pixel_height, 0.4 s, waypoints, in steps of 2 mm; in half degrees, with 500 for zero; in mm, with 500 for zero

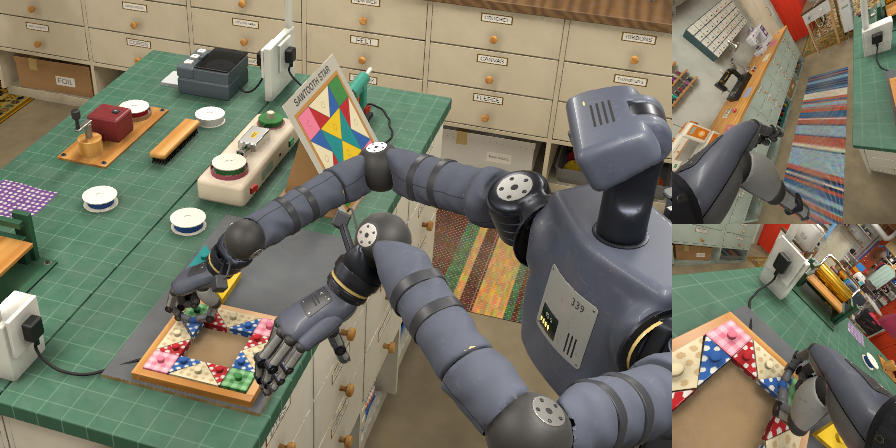R -259 1168 1407, 0 100 0, -98 0 18, 2, tips 18 34 106, 19 58 108, 7 44 63, -10 42 56, -22 42 51. L -36 893 984, 0 100 0, 94 0 35, 96, tips 15 12 123, 21 -106 124, 4 -106 125, -13 -107 122, -28 -104 102. Camera 2064, 1 56 83, 100 -1 0

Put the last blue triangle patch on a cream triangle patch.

R192324443500500500498t502508496i501490494m500501499r500500500l500500500 L303365585
